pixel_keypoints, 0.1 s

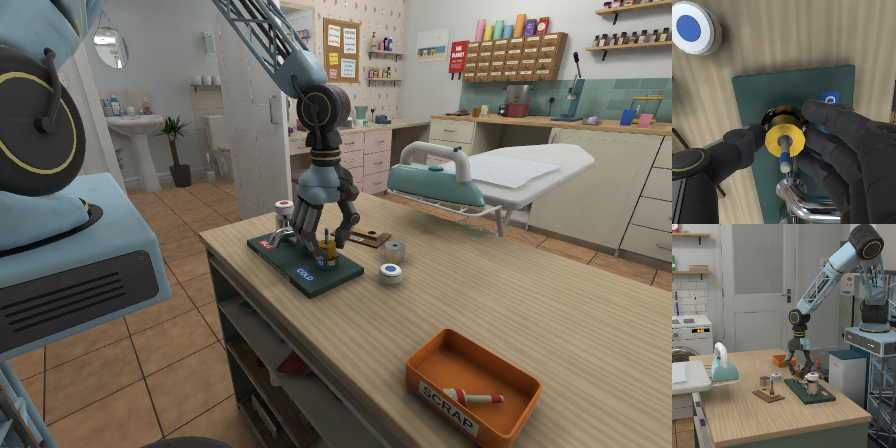R -19 41 679, 1 92 40, -87 20 -45, 35, tips 0 -29 175, 30 26 177, 0 29 179, -30 26 177. Camera 386, -1 -92 -40

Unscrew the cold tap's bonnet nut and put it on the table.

R489448500497523496483530504t500532485i500485495m500480493r500484495
